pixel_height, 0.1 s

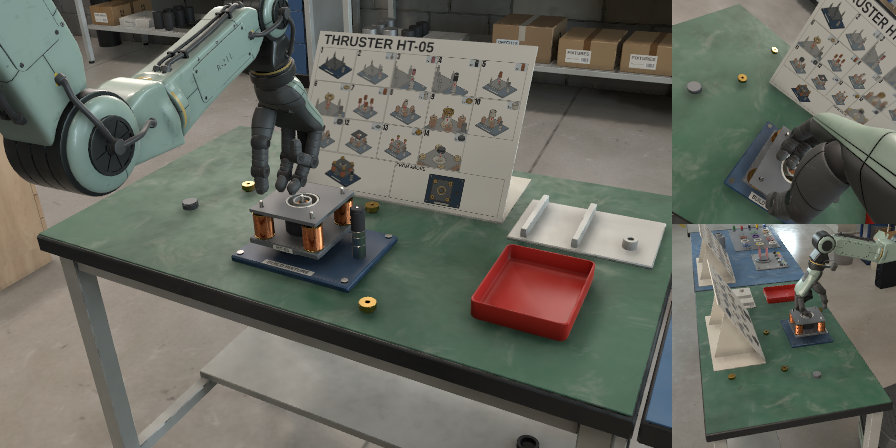R -116 437 959, -19 92 -33, 47 38 79, 47, tips 19 23 149, 31 89 150, 8 89 150, -13 49 79. Base. Camera 565, -2 47 88, 100 5 0

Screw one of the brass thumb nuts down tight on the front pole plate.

R254173124507502496501t500500500i500500500m500500500r500500500 B500500500
